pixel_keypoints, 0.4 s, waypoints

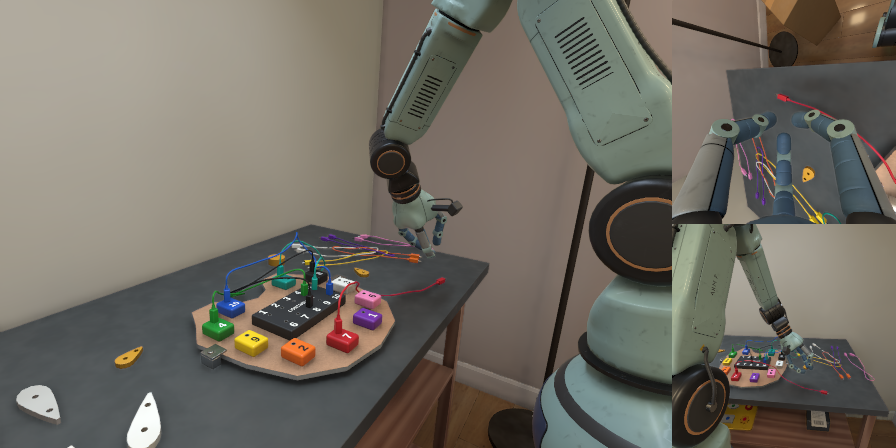R 203 47 852, 42 70 57, -80 59 -13, 21, tips 0 -19 147, 16 9 146, -16 9 146. Base. Camera 1143, 3 -96 -27

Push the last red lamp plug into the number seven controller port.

R577510555601547558592568552t500500500i500500500m500500500
